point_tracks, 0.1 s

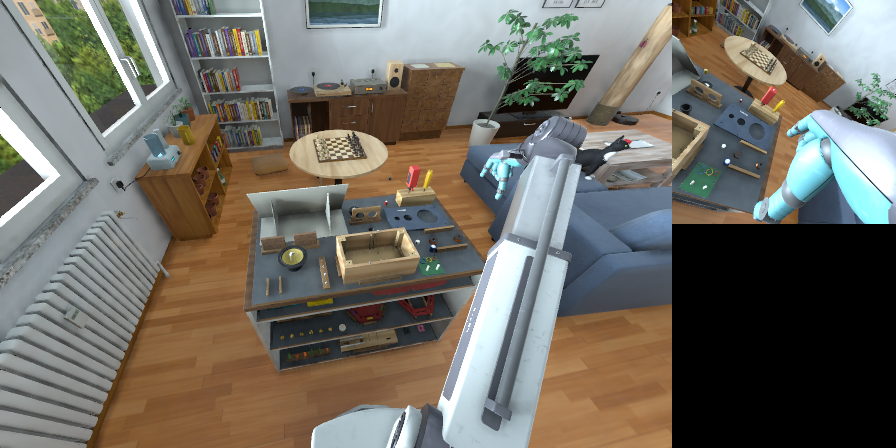R 475 -123 760, 0 73 69, 2 -69 73, 65, tips 15 -10 122, 16 103 119, 6 37 88, -9 33 81, -19 33 74. Base. Camera 879, 0 -73 -69
0: (508.2, 146.3, 0.678)
1: (495.6, 191.2, 0.729)
2: (483.7, 175.4, 0.791)
3: (0.015, -0.010, 0.122)
4: (0.016, 0.103, 0.119)
5: (0.006, 0.037, 0.088)
6: (-0.009, 0.033, 0.081)
7: (-0.019, 0.033, 0.074)
base: (0.000, 0.000, 0.000)

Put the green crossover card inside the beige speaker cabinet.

0: (505.4, 150.0, 0.684)
1: (492.4, 193.5, 0.738)
2: (483.0, 178.9, 0.795)
3: (0.015, -0.004, 0.122)
4: (0.015, 0.099, 0.120)
5: (0.006, 0.036, 0.087)
6: (-0.009, 0.032, 0.078)
7: (-0.018, 0.032, 0.071)
